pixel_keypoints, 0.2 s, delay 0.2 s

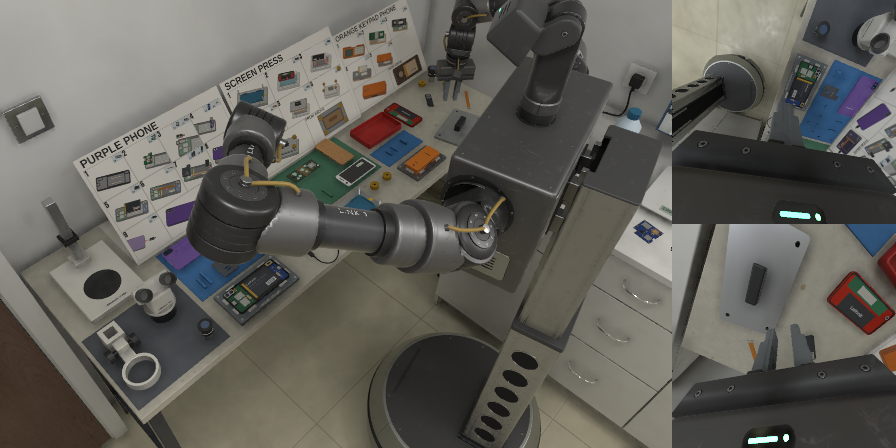R 363 -407 1773, -1 66 75, -100 5 -5, 20. L -158 30 1118, 0 66 75, -79 -46 40, 0. Base. Camera 1967, 0 -66 -75

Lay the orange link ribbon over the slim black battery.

R639242527637290525625289527 L414459500 B500500500
